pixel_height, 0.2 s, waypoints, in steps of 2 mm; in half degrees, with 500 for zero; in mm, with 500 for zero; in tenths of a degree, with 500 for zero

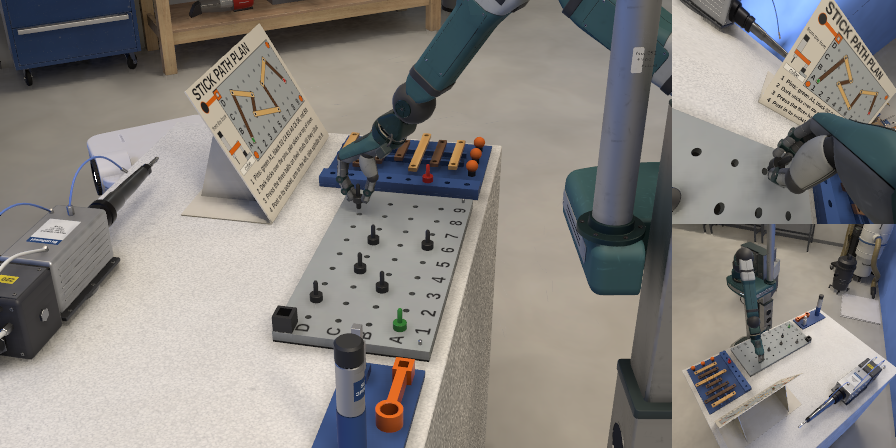R 14 812 1561, 0 100 0, -80 0 60, 14, tips 15 32 124, 24 61 125, 6 61 125. Base. Camera 1774, -2 49 87, 100 4 0

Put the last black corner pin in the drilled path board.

R358195480500500500486t502516494i498491497m500490496 B500500500
